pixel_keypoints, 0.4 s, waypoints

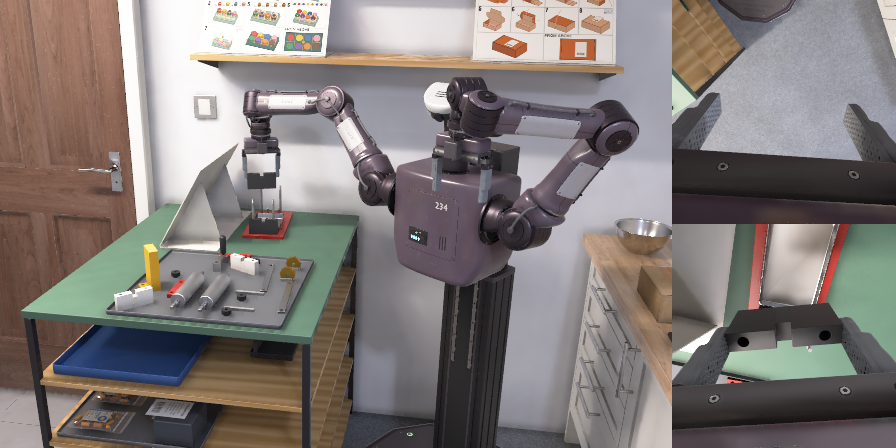R -249 -169 2230, -1 95 32, 98 -5 21, 96. L 265 -71 1431, -1 94 33, 70 24 -67, 110. Base. Camera 779, 2 -95 -33

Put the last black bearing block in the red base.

R432364545418414552448416538 L626367500647459500597440500 B500500500
